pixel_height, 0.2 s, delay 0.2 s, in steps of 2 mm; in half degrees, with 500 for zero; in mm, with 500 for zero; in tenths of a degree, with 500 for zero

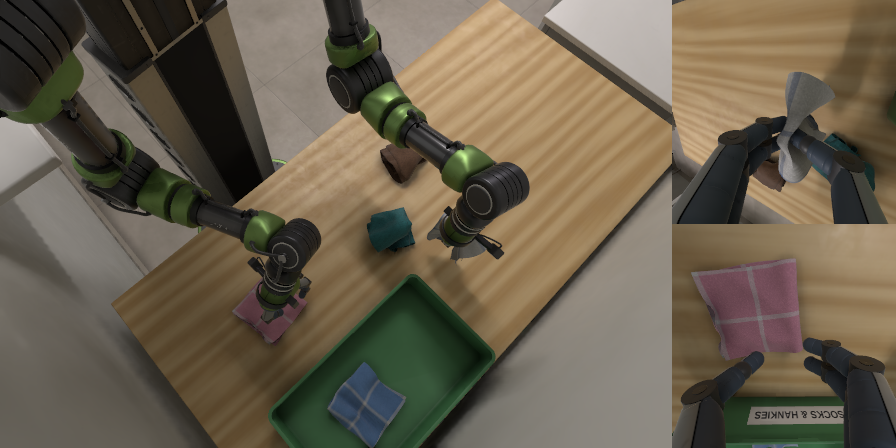R -97 900 137, 7 100 -4, 65 -1 76, 42, tips 0 -31 145, 12 29 146, -12 29 147. L 274 809 278, 33 90 28, -68 44 -59, 0, tips 0 11 144, 12 -3 146, -12 -3 147. Base. Camera 1750, 1 94 33, 100 -1 0

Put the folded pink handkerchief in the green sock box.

R280291418500499504501t500500500i500500500m500500500 L464226471t500477488i500518490m500520489 B500500500
